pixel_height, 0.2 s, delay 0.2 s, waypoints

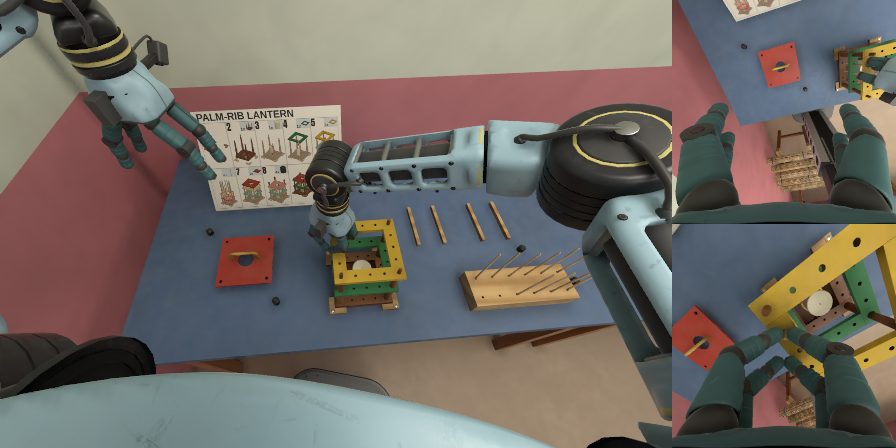R -6 519 295, 0 100 0, 86 0 -50, 2, tips 19 -8 131, 19 10 131, -19 7 131, -19 -7 131. L -248 285 306, 0 100 0, 98 0 -17, 112, tips 19 66 131, 19 -66 131, -19 -66 131, -19 66 131. Base. Camera 720, 0 84 55, 100 0 0

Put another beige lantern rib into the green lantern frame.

R332240199500500500515t500492500i500507500m500506500r500494500 L171157434500500500500 B500500500
